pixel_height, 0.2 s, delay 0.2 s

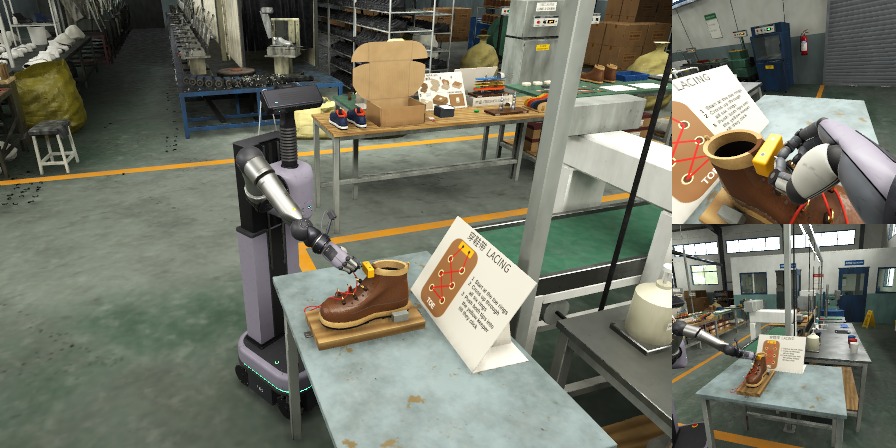R 66 762 1270, 76 59 27, 30 5 -95, 0, tips 15 33 90, 16 44 92, 5 37 58, -8 34 51. Base. Camera 968, 0 44 90, 100 1 0

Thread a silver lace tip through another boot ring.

R356258215471466535500t500502499i500498499m500500499r500500499 B500500500
